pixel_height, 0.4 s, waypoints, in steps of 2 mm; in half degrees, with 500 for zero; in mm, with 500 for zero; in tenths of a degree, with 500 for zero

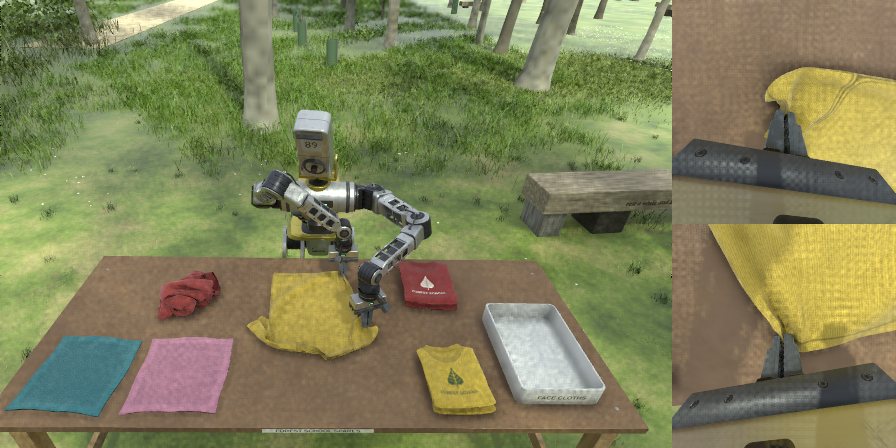R 53 1044 1257, 4 100 0, -100 4 -1, 4. L 123 1032 987, 0 100 -2, -92 -1 -38, 3. Base. Camera 1803, 1 54 84, 100 -2 0

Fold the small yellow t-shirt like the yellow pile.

R340269388500500483501 L357312408489519498497 B500500500
